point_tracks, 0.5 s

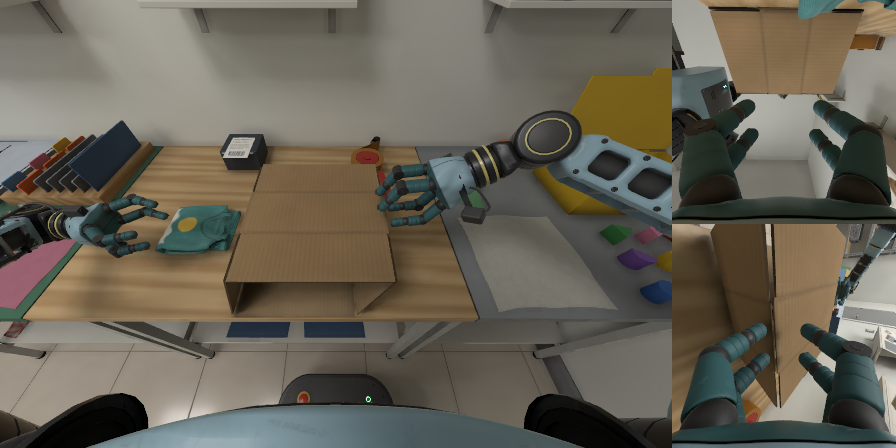R 99 -33 412, -81 36 46, -58 -51 -64, 34, tips 19 -26 131, 19 25 131, -19 25 131, -19 -25 131. L -382 2 455, 100 0 0, 0 -78 62, 60, tips 18 38 131, 19 -38 131, -19 -38 131, -19 38 131. Base. Head 0 52. Camera 498, 0 -62 -78
0: (459.6, 175.0, 0.357)
1: (395.5, 212.9, 0.429)
2: (382.7, 196.2, 0.395)
3: (0.019, -0.026, 0.131)
4: (0.019, 0.025, 0.131)
5: (-0.019, 0.025, 0.131)
6: (-0.019, -0.025, 0.131)
10: (86.1, 223.7, 0.455)
11: (155.3, 209.0, 0.480)
12: (134.5, 240.2, 0.430)
13: (0.018, 0.038, 0.131)
14: (0.019, -0.038, 0.131)
15: (-0.019, -0.038, 0.131)
16: (-0.019, 0.038, 0.131)
base: (0.000, 0.000, 0.000)
head: (0.001, 0.900)

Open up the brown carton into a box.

0: (472.3, 188.0, 0.378)
1: (405.1, 218.4, 0.442)
2: (397.2, 201.3, 0.405)
3: (0.019, -0.025, 0.131)
10: (86.1, 223.6, 0.455)
11: (155.5, 208.9, 0.480)
12: (134.5, 240.3, 0.430)
